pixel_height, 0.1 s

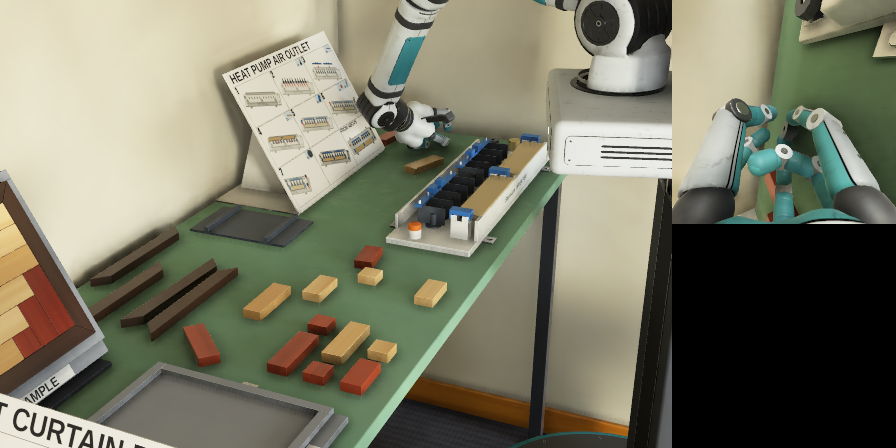R 218 661 2038, 58 47 66, -70 71 11, 28, tips 0 -27 147, 17 -6 148, -12 -17 93, -11 15 148, -25 -8 146. Base. Camera 688, -1 40 92, 100 3 0

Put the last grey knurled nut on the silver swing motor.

R437136022501500501485t500500500i492505496m500500500r506494496l499500501 B500500500
